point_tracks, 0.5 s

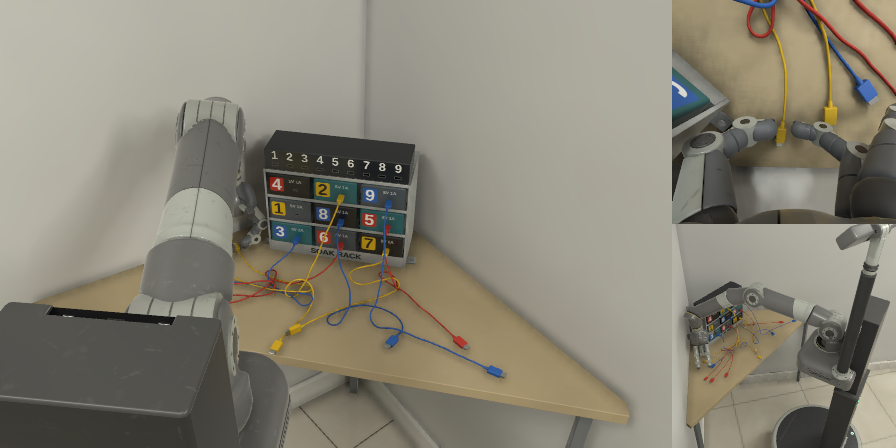R -234 58 1522, 5 86 50, -85 30 -44, 15, tips 0 -20 158, 30 125 157, 0 18 160, -30 124 158. Base. Camera 955, -1 -81 -59
0: (231.0, 203.3, 1.462)
1: (244.1, 245.0, 1.530)
2: (230.6, 249.7, 1.515)
3: (0.000, -0.020, 0.158)
4: (0.030, 0.125, 0.157)
5: (0.000, 0.018, 0.160)
6: (-0.030, 0.124, 0.158)
base: (0.000, 0.000, 0.000)

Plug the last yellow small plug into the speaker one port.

0: (231.4, 208.5, 1.470)
1: (244.6, 249.6, 1.538)
2: (231.3, 254.3, 1.523)
3: (0.000, -0.021, 0.158)
5: (0.000, 0.019, 0.160)
6: (-0.030, 0.125, 0.157)
